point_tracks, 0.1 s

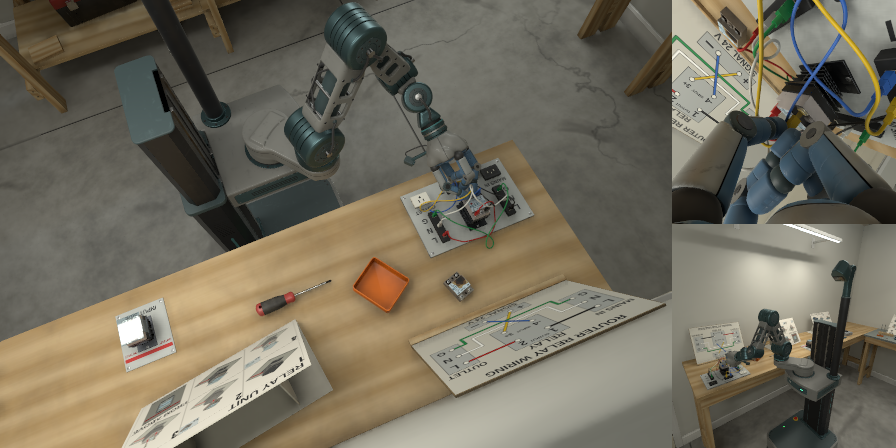R 327 -81 1119, 52 84 15, 83 -54 17, 0, tips 0 -9 157, -23 0 98, 0 10 156, 12 0 135. Base. Camera 1996, -7 -38 -92
0: (443.8, 148.2, 1.101)
1: (463.9, 192.4, 1.117)
2: (470.3, 188.1, 1.121)
3: (0.000, -0.009, 0.157)
4: (-0.023, 0.000, 0.098)
5: (0.000, 0.010, 0.156)
6: (0.012, 0.000, 0.135)
base: (0.000, 0.000, 0.000)

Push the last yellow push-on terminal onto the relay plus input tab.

0: (443.6, 148.9, 1.104)
1: (463.7, 193.0, 1.120)
2: (470.0, 188.7, 1.123)
3: (0.000, 0.002, 0.151)
4: (-0.024, 0.000, 0.099)
5: (0.000, -0.001, 0.150)
6: (0.013, 0.000, 0.134)
